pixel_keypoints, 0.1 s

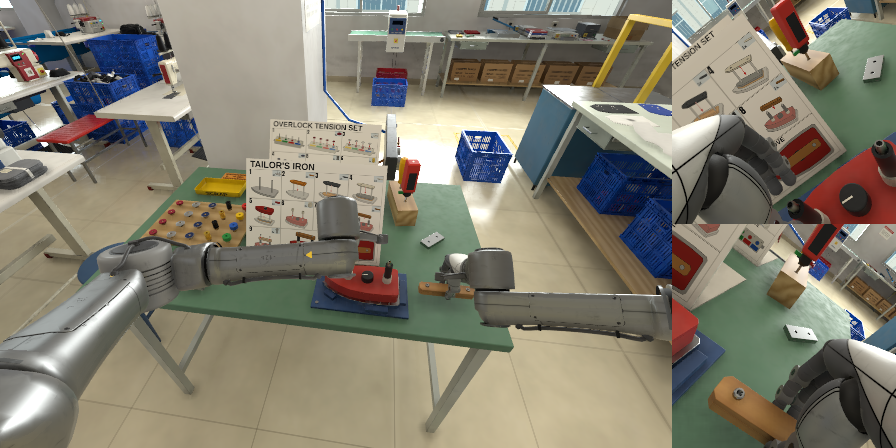R 294 170 784, 0 76 65, 13 -64 75, 22, tips 15 29 134, 25 68 136, 6 68 135, -11 46 60. L 34 80 752, 0 76 65, -14 64 -76, 33, tips 15 -26 134, 25 -75 136, 7 -75 135, -11 -43 71. Base. Head 8 40. Camera 688, 0 -76 -65

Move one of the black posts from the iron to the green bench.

R619558523607608529606596514t499526491i498486495m500489495r500500500 L514503522511565524513545516t501496500i500505500m500503500r500500500 B500500500
